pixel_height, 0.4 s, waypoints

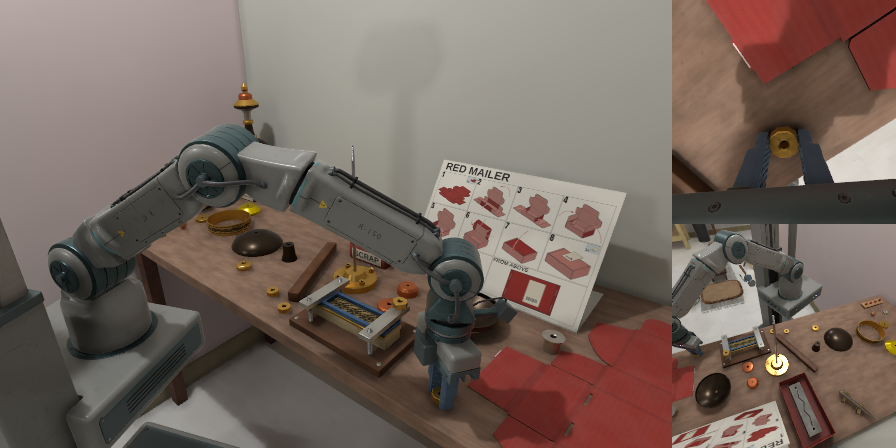R 150 513 497, -1 100 0, 26 0 -97, 26. Base. Camera 528, -1 40 92, 100 3 0

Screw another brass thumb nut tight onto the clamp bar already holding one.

R442364071500483500474
